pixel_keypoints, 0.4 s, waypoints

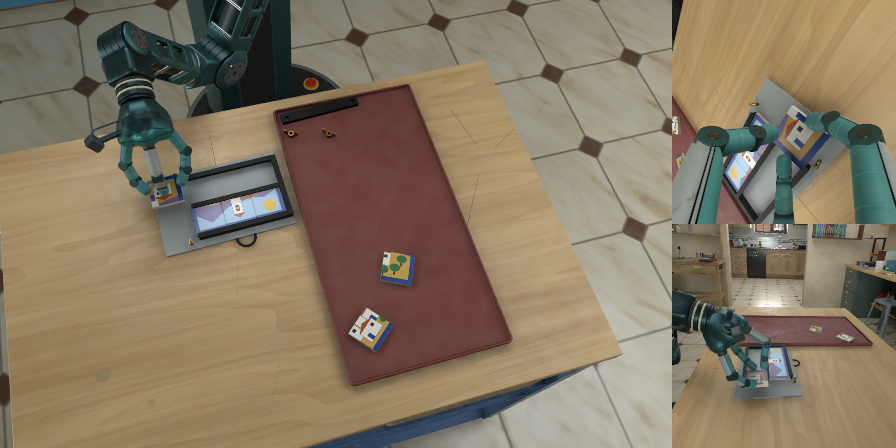R -303 -66 1080, 13 85 51, -28 -46 84, 41, tips 0 -16 146, 31 18 153, -31 18 153. Base. Camera 1028, 5 -43 -90

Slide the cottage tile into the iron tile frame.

R309351506329454512328437500i475486489m525486489 B500500500
